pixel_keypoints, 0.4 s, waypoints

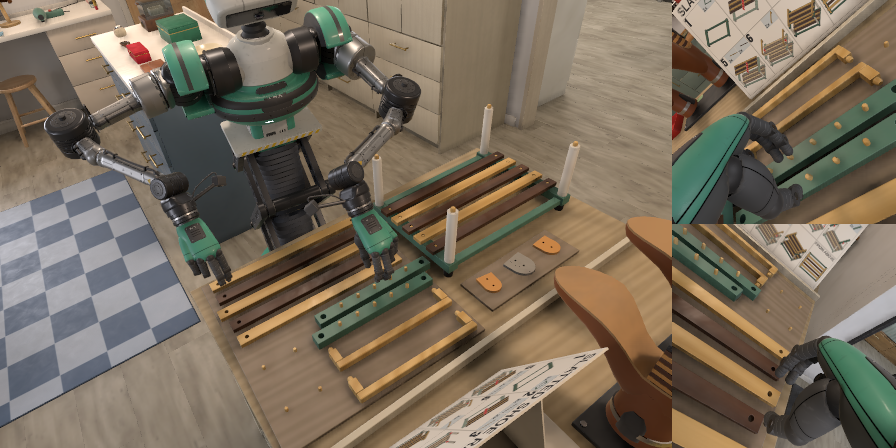R -267 109 1038, 13 75 65, 53 50 -68, 41, tips 15 19 124, 24 75 126, 6 74 125, -10 40 66, -22 39 60. L 85 103 1021, 12 76 64, -51 -51 69, 34, tips 15 -23 124, 23 -71 125, 6 -71 125, -10 -40 66, -22 -39 60. Base. Camera 839, -11 -76 -65

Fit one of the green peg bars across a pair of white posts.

R366511498378559496386579500t500500500i500501500m500501500r500500500l500501499 L533516511529562512544586508t500500500i500500500m500499500r500500500l500501499 B500500500
